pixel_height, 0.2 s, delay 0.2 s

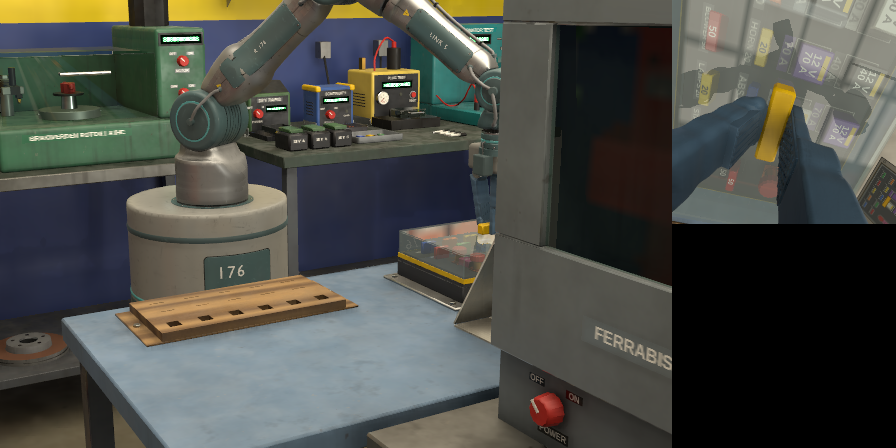R 288 400 1615, 0 100 0, 49 0 -87, 15. Base. Camera 499, 0 24 97, 100 0 0

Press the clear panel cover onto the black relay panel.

R494233086501500500485
